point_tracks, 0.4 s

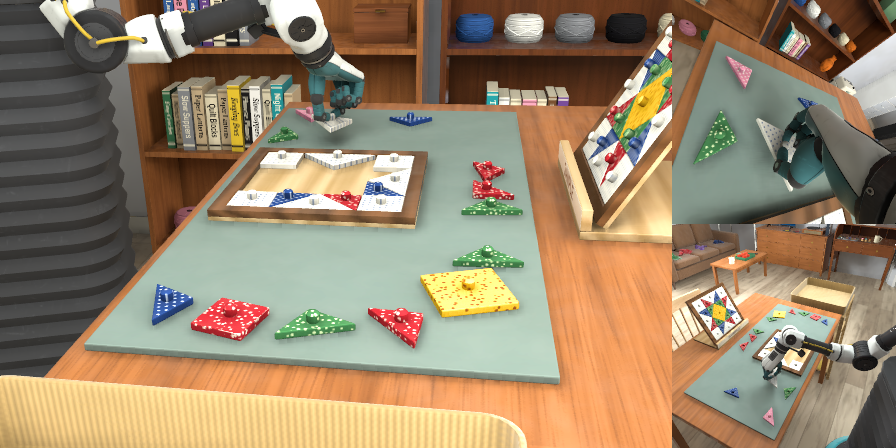R -6 -179 1363, 3 92 39, 58 -33 74, 2, tips 18 34 106, 19 58 108, 7 44 67, -10 40 60, -21 40 54. Base. Camera 414, -3 -92 -39
0: (329.2, 52.3, 1.317)
1: (327.6, 122.7, 1.355)
2: (335.0, 119.7, 1.372)
3: (0.018, 0.034, 0.106)
4: (0.019, 0.058, 0.108)
5: (0.007, 0.044, 0.067)
6: (-0.010, 0.040, 0.060)
7: (-0.021, 0.040, 0.054)
base: (0.000, 0.000, 0.000)

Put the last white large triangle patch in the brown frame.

0: (307.6, 56.6, 1.248)
1: (306.3, 130.3, 1.288)
2: (314.7, 127.6, 1.302)
3: (0.018, 0.036, 0.105)
4: (0.019, 0.054, 0.106)
5: (0.007, 0.045, 0.065)
6: (-0.010, 0.041, 0.058)
7: (-0.021, 0.041, 0.053)
